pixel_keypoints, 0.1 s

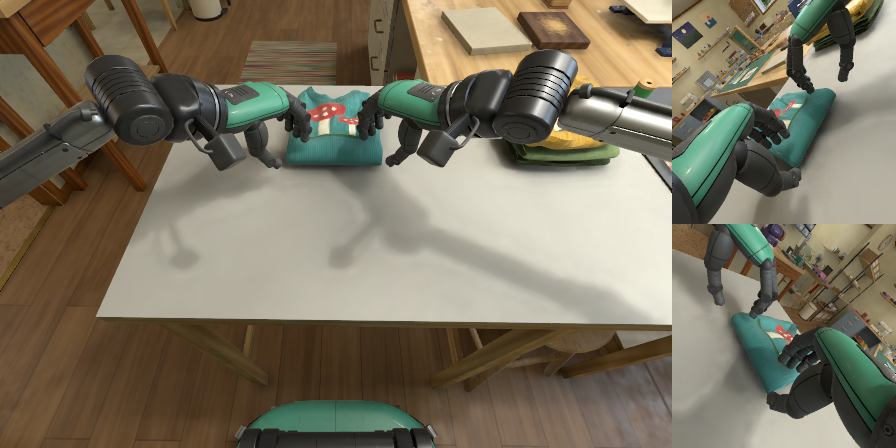R 67 -121 475, -20 34 92, -62 -77 15, 42, tips 15 19 125, 21 75 125, 4 75 125, -12 76 122, -28 78 109. L -73 -117 474, 21 35 91, -63 76 -15, 42, tips 15 -18 124, 21 -76 125, 4 -75 125, -13 -76 122, -28 -78 109. Base. Head 0 46. Camera 1241, 0 -56 -83

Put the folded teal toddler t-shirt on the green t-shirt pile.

R575297507556407505529360506t500500500i500500500m500500500r500500500l500500500 L418301507440407506464367505t500500500m500500500l500500500 B500500500
